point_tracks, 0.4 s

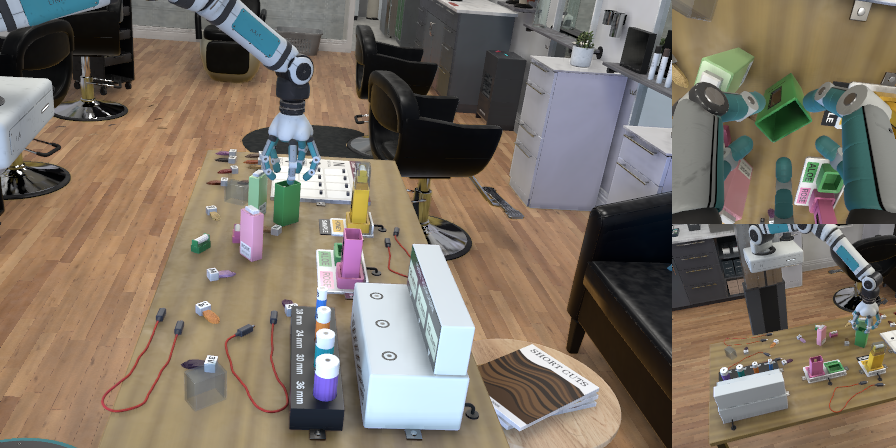R -114 -124 1656, -8 91 41, 71 33 -62, 67, tips 0 -41 146, 40 -13 147, 25 34 147, -25 33 146, -39 -13 147. Camera 703, 8 -91 -41
0: (290.3, 123.3, 1.607)
1: (275.9, 166.4, 1.683)
2: (300.2, 176.8, 1.629)
3: (0.000, -0.041, 0.146)
4: (0.040, -0.013, 0.147)
5: (0.025, 0.034, 0.147)
6: (-0.025, 0.033, 0.146)
7: (-0.039, -0.013, 0.147)

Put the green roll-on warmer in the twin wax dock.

0: (289.7, 134.3, 1.617)
1: (275.5, 176.3, 1.694)
2: (299.2, 187.3, 1.639)
6: (-0.025, 0.034, 0.146)
7: (-0.040, -0.013, 0.147)
